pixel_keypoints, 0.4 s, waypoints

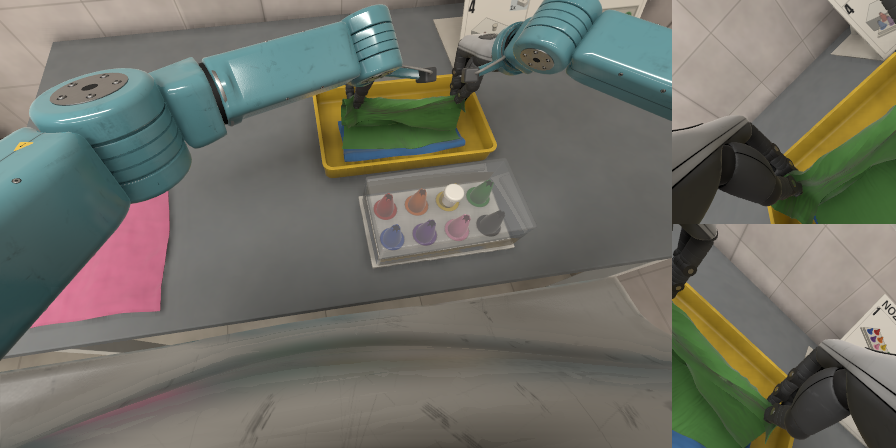R 226 -246 600, -1 37 93, -14 -92 37, 0, tips 16 34 124, 22 46 124, 5 44 124. L 37 -235 602, -1 36 93, 14 92 -36, 0, tips 16 -38 125, 21 -50 126, 5 -48 125. Base. Head -9 66. Camera 545, 0 -41 -91

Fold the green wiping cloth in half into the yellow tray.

R660172431629280445626267445t502530486i496480489m501493495 L527203434522305447520292447t504465482i497523488m500511493 B500500500 E500500
